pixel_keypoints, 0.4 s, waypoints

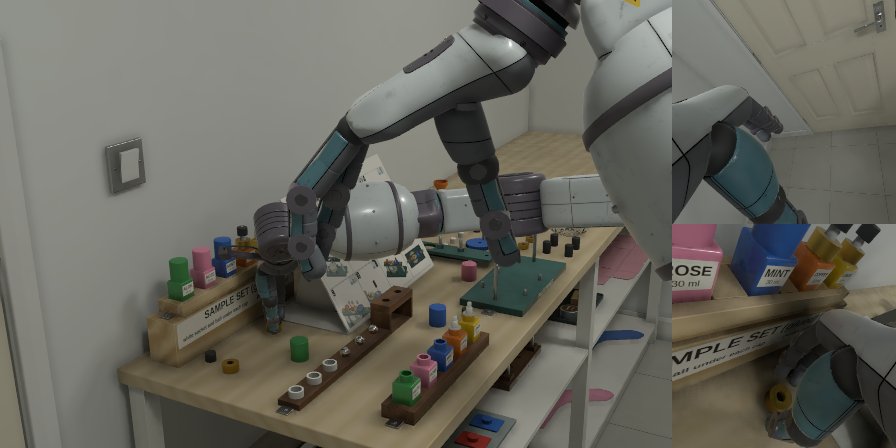R -126 189 1694, 3 95 31, -4 -31 95, 43, tips 21 27 153, 34 90 154, 9 90 155. L 55 17 633, 3 95 31, 100 -2 -4, 119, tips 21 14 152, 30 -130 154, 6 -130 154. Base. Camera 733, -3 -95 -31

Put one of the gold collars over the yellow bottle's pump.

R434563502437653506438637498t500507500i500494500m500491500 L571296499 B500500500
